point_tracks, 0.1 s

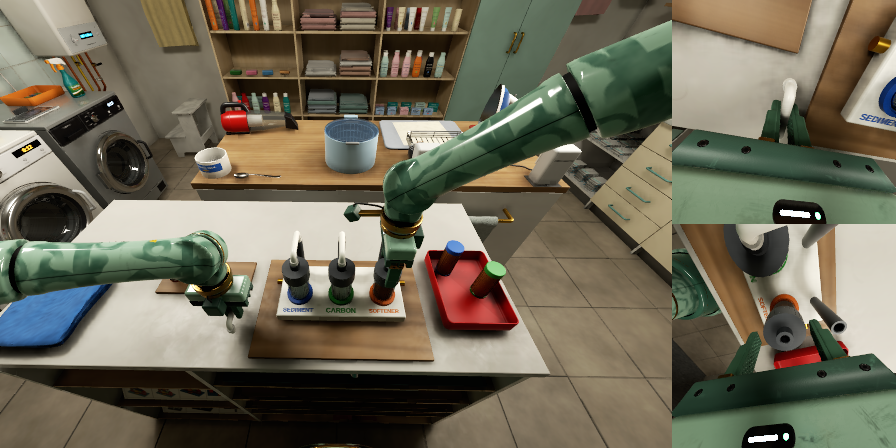R 111 89 527, 0 71 71, 4 -71 70, 68. L -231 201 569, 0 70 71, 100 1 -1, 11. Base. Head 0 45. Camera 590, 0 -71 -71
0: (397.7, 225.5, 0.442)
1: (390.0, 283.5, 0.496)
2: (385.5, 248.8, 0.559)
10: (215.6, 283.2, 0.483)
11: (240.3, 311.3, 0.568)
12: (226.7, 311.0, 0.569)
base: (0.000, 0.000, 0.000)
head: (0.007, 0.786)

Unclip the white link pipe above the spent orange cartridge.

0: (396.8, 233.5, 0.458)
1: (389.2, 288.9, 0.512)
2: (385.0, 254.6, 0.574)
10: (219.4, 287.7, 0.495)
11: (240.7, 314.3, 0.580)
12: (232.1, 314.1, 0.581)
head: (0.005, 0.786)
